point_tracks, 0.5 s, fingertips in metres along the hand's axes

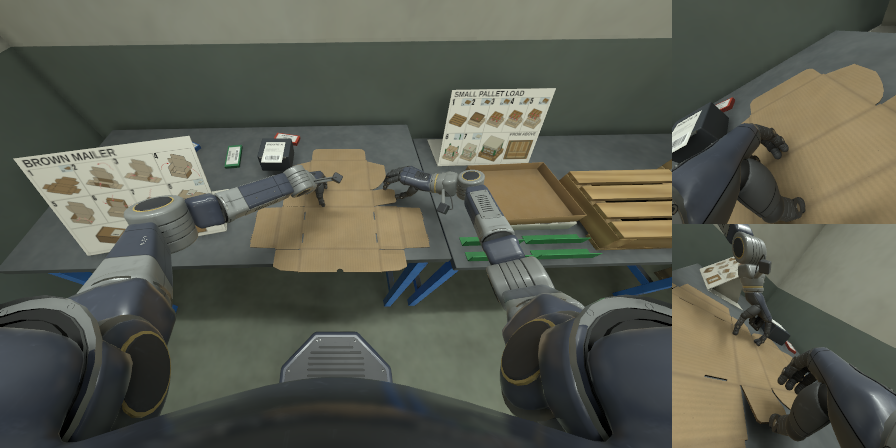R 194 -115 781, -45 26 85, -76 -62 -22, 39, tips 11 17 125, 21 70 125, 4 70 125, -12 71 122, -28 72 109. L -47 -108 821, 20 50 84, 1 86 -51, 62, tips 15 -6 124, 23 -85 125, 7 -81 123, -10 -41 61, -22 -40 55. Base. Head 0 57. Camera 649, 0 -54 -84
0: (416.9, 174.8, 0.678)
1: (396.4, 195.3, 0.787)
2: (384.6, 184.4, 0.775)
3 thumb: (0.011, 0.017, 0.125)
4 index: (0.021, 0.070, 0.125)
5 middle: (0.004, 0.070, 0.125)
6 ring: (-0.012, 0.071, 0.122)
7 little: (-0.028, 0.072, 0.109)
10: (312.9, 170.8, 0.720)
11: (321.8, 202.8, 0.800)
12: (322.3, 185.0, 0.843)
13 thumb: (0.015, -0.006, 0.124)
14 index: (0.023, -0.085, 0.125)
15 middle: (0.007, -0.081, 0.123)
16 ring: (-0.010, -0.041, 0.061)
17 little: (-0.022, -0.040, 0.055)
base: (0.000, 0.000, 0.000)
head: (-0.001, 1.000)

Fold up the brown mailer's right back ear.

0: (406.4, 161.5, 0.652)
1: (391.2, 187.1, 0.758)
2: (380.6, 179.9, 0.756)
3 thumb: (0.021, 0.032, 0.123)
6 ring: (-0.012, 0.070, 0.122)
7 little: (-0.027, 0.073, 0.109)
10: (313.7, 175.0, 0.731)
11: (322.2, 206.3, 0.811)
12: (322.7, 188.5, 0.853)
13 thumb: (0.015, -0.006, 0.125)
14 index: (0.023, -0.086, 0.125)
15 middle: (0.006, -0.081, 0.125)
16 ring: (-0.010, -0.041, 0.064)
17 little: (-0.021, -0.039, 0.058)
